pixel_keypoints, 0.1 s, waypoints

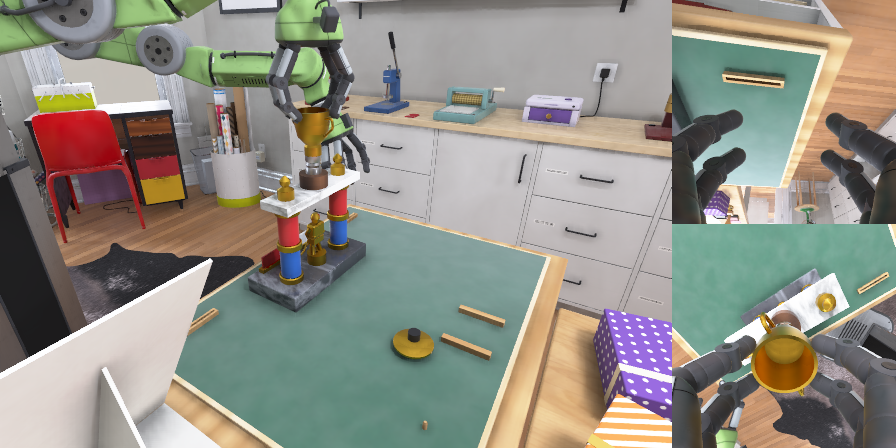R -38 -177 610, 1 89 45, -91 20 -37, 45, tips 19 -30 146, 18 31 146, -18 30 146, -18 -30 146. L 38 -116 932, 39 89 22, 46 -40 79, 68, tips 18 42 146, 18 -42 146, -18 -42 147, -18 42 146. Base. Camera 424, -1 -90 -45

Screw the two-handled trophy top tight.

R471200500488327494461332507t500520493i500471490m500471490r500528490 L495354499t500500500i500500500r500500500 B500500500
